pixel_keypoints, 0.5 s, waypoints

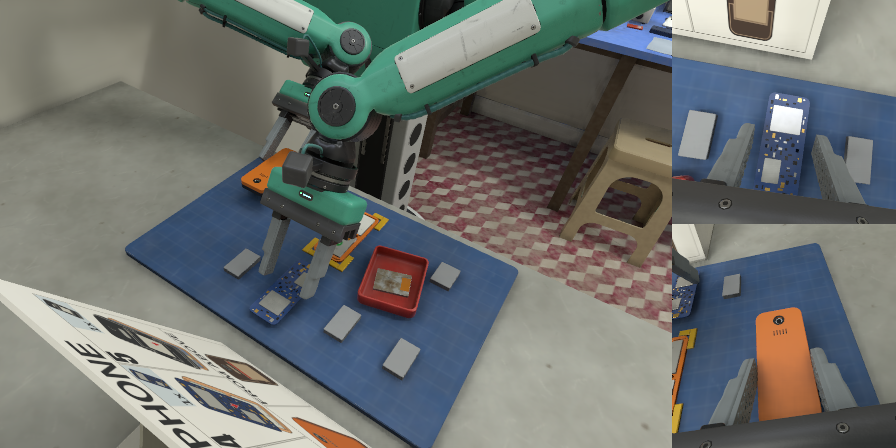R -86 -99 710, -48 87 -12, -83 -41 38, 47. L -58 63 553, -33 91 26, -83 -41 38, 52. Camera 468, 6 -73 -68

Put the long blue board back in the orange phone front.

R482309500460414503430395497 L484454523429568517475608518
